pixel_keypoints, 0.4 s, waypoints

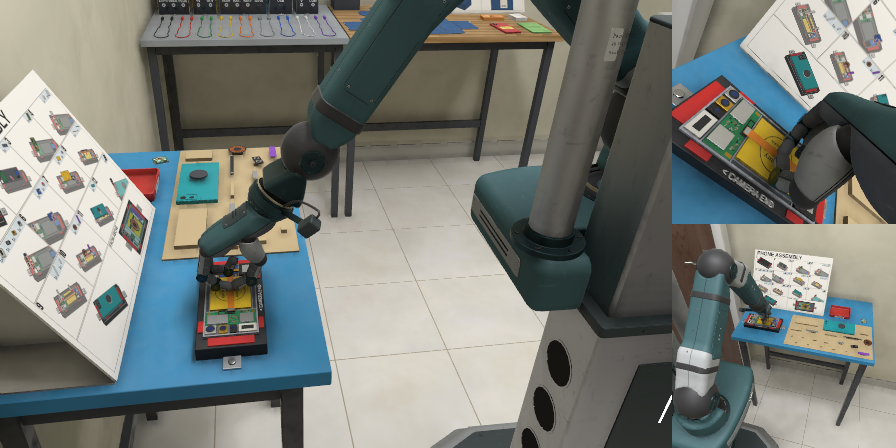R -149 95 820, -3 85 53, -99 5 -13, 0, tips 17 40 107, 19 52 108, 7 43 74. Base. Camera 542, 3 -85 -53

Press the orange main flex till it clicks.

R392500510407604510390607509t502512493i503488492m500500495 B500500500
